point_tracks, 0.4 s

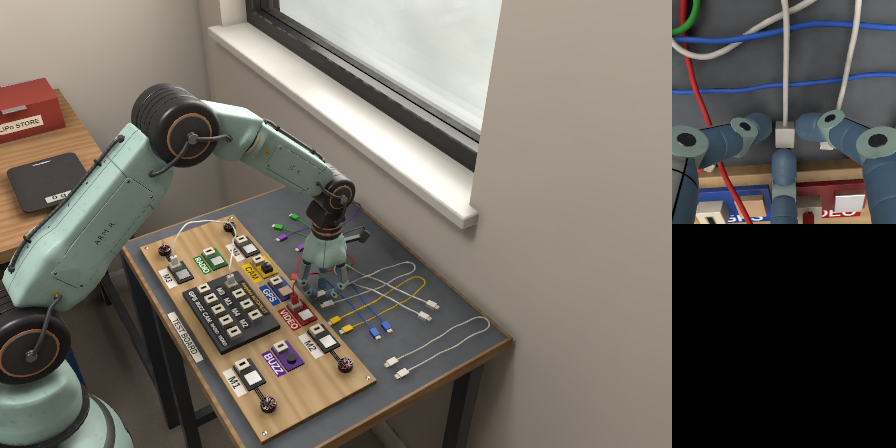R -30 137 1321, -7 81 58, -4 58 -82, 20, tips 0 -18 147, 16 9 146, -16 9 146. Base. Camera 934, 0 -79 -61
0: (324.4, 242.7, 1.252)
1: (321.4, 282.0, 1.338)
2: (320.3, 294.6, 1.305)
3: (0.000, -0.018, 0.147)
4: (0.016, 0.009, 0.146)
5: (-0.016, 0.009, 0.146)
base: (0.000, 0.000, 0.000)

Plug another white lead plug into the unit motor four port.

0: (323.9, 244.1, 1.254)
1: (320.9, 283.1, 1.339)
2: (319.8, 296.0, 1.306)
